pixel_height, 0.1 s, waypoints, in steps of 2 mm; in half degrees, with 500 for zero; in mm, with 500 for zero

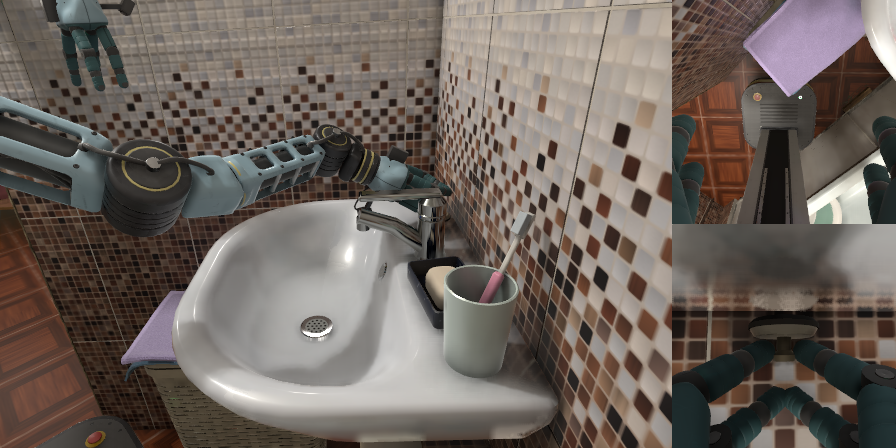R 171 294 690, 89 46 4, -4 0 100, 11, tips 19 -13 130, 19 14 130, -19 6 130, -19 -5 130. L -421 66 760, 0 100 0, 70 0 -71, 112, tips 19 66 131, 19 -66 131, -19 -66 131, -19 66 131. Camera 1186, -2 44 90, 100 5 0

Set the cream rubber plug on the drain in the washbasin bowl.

R405194451498482504489t500507498i500488496m500489495r500512495 L097078560500500500500
